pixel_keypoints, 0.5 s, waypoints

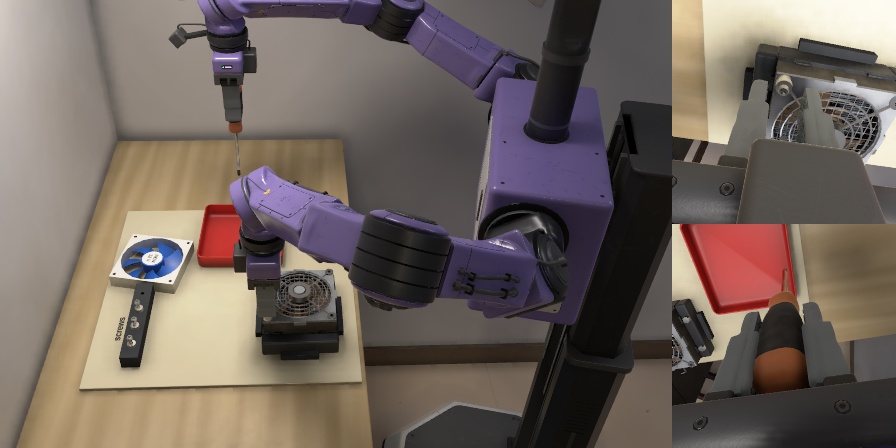R -185 -209 1316, -1 78 63, -4 -63 77, 30. L -111 125 1166, -2 77 63, -5 -63 77, 26. Camera 948, 2 -77 -64

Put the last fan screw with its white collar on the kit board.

R393236500397336503399319497 L428546512432613512431644512
